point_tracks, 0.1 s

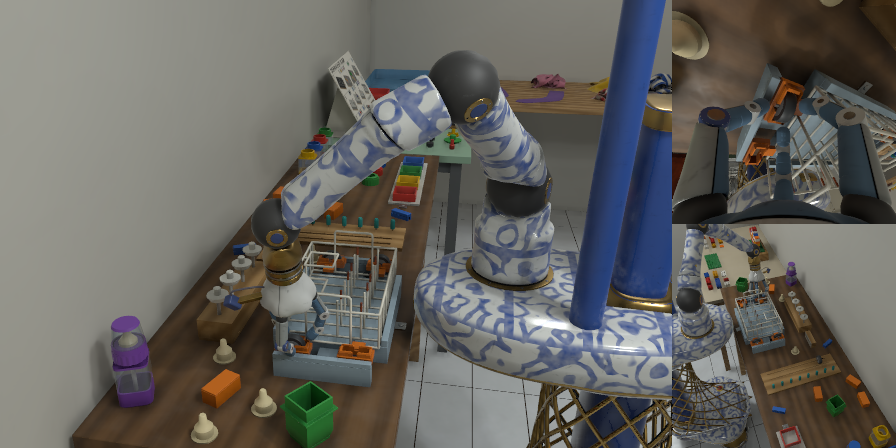R -70 194 1078, 7 78 63, 25 -62 74, 38, tips 0 -27 146, 24 14 146, -23 12 147. Base. Camera 686, -1 -91 -41
0: (285.9, 285.9, 1.003)
1: (289.0, 348.6, 1.057)
2: (299.2, 323.1, 1.100)
3: (0.000, -0.027, 0.146)
4: (0.024, 0.014, 0.146)
5: (-0.023, 0.012, 0.147)
base: (0.000, 0.000, 0.000)

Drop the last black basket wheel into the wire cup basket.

0: (286.0, 285.7, 1.003)
1: (289.0, 348.3, 1.057)
2: (299.1, 323.2, 1.100)
4: (0.023, 0.013, 0.146)
5: (-0.023, 0.013, 0.147)
